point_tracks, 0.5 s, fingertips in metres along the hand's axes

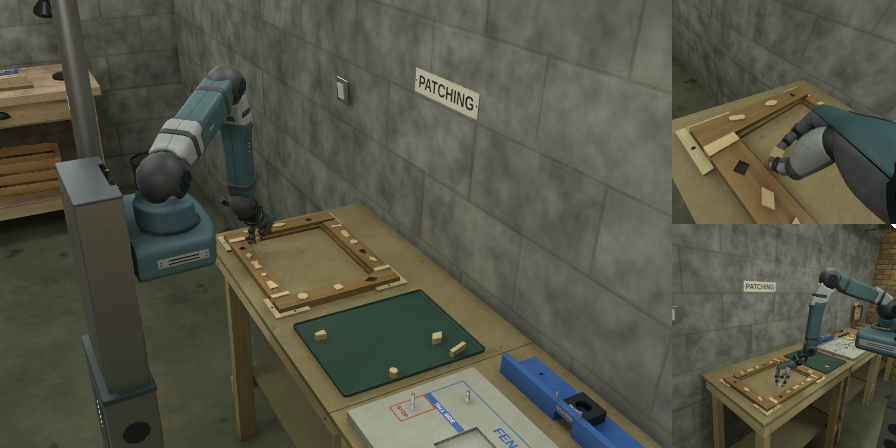R -244 43 2121, -27 70 66, 70 -33 64, 5, tips 15 33 125, 16 62 126, 7 44 68. Base. Camera 1073, 0 -89 -46
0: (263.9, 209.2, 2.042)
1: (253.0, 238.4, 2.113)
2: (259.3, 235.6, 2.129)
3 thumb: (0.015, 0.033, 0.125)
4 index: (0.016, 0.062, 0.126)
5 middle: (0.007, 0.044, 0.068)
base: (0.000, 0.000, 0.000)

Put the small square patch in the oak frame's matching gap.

0: (252.3, 211.9, 2.055)
1: (241.9, 241.2, 2.125)
2: (246.6, 238.9, 2.138)
3 thumb: (0.016, 0.037, 0.123)
4 index: (0.016, 0.057, 0.125)
base: (0.000, 0.000, 0.001)
